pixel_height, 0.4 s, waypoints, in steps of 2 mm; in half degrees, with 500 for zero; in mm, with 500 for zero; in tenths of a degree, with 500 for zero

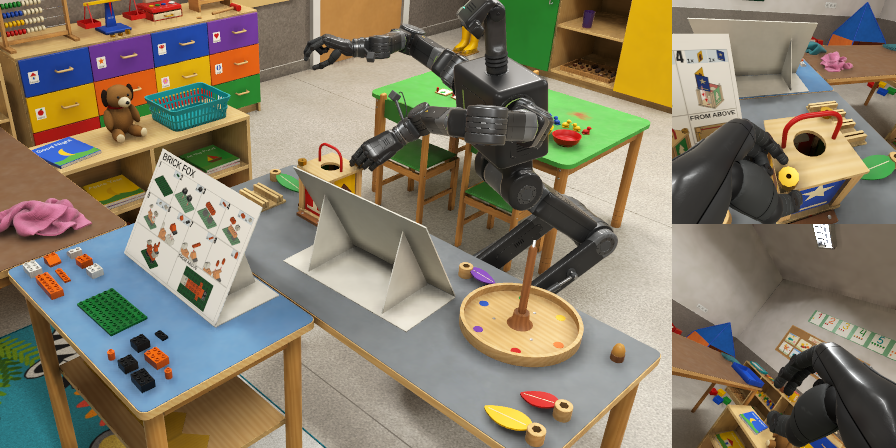R -66 742 2296, -77 64 -1, -64 -77 0, 26, tips 15 26 124, 24 67 126, 6 67 126, -10 41 66, -21 40 60. L 80 900 1897, -46 77 45, 71 1 70, 20, tips 15 -22 125, 15 -72 126, 7 -43 74, -10 -40 66, -21 -39 60. Base. Camera 1812, 1 51 86, 100 -2 0

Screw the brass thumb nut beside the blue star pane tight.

R311060535500500500501t500500500i500500501l499500499 L365147480500500500501t500500500i500500500m500500500r500500500l501500500
